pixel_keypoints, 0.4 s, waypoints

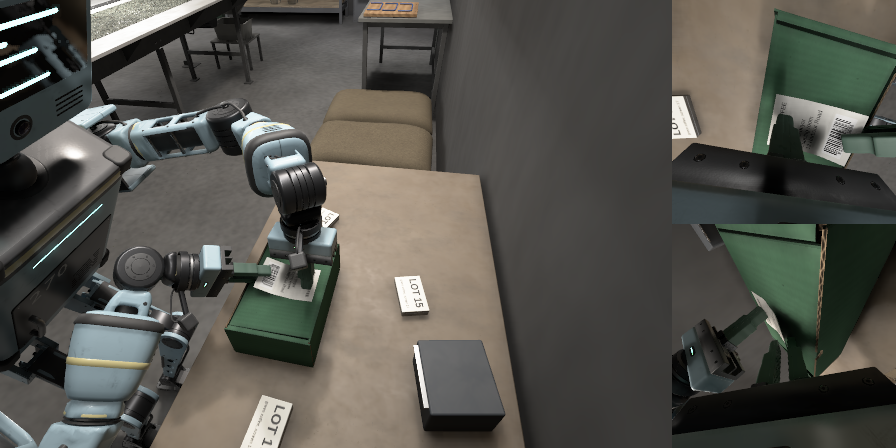R -141 95 664, 84 10 53, -49 56 67, 11. L -55 110 659, 2 79 61, -98 -12 18, 0. Base. Camera 625, -3 -73 -68

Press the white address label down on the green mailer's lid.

R350570482420566484414578484 L466514504465585504475587504 B500500500
